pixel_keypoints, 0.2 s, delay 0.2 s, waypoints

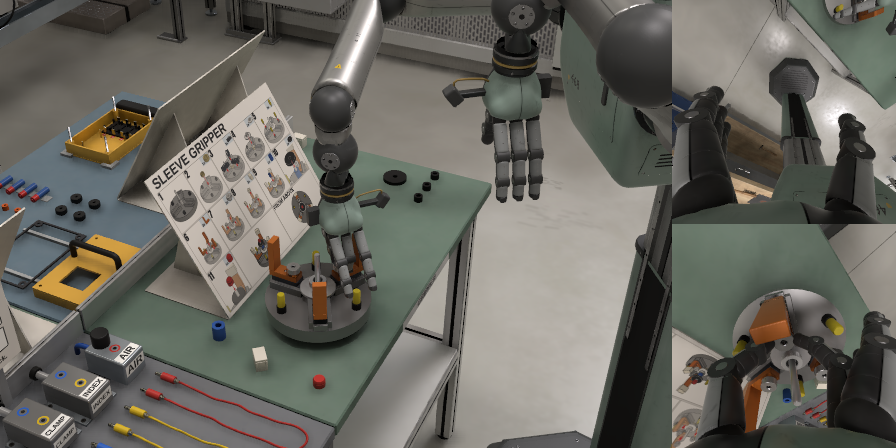R 7 70 1637, 4 83 56, 40 50 -77, 18, tips 0 -19 144, 23 90 139, 0 17 146, -23 91 139. L 238 -90 1280, 1 81 59, -14 -58 80, 126, tips 0 76 145, 23 -74 147, 0 -74 147, -23 -74 147. Base. Camera 1119, -1 -81 -59

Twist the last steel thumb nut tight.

R502474500502550497503562503t500510496i500498501m500484494r500493504 L673292501 B500500500
